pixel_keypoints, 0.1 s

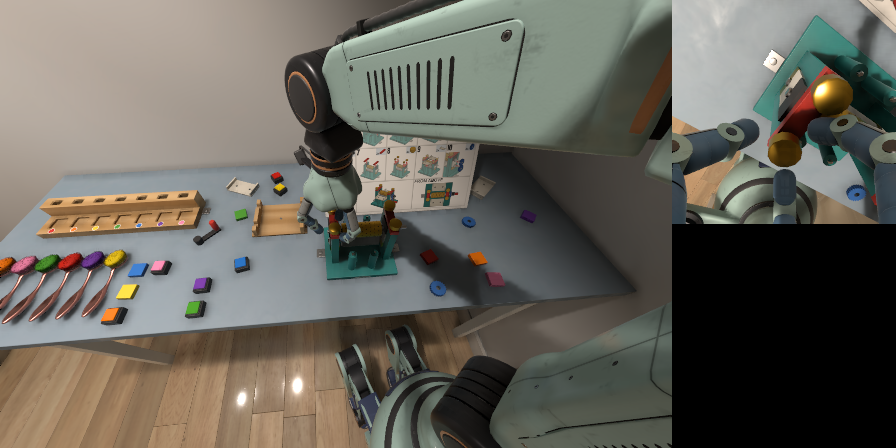R -4 5 446, 1 61 79, 99 -14 9, 41, tips 0 -29 146, 25 13 146, -24 15 146. Base. Camera 507, 0 -60 -80

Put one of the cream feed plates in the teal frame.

R495429489478503490515496492t500489501i510506501m490505501 B500500500
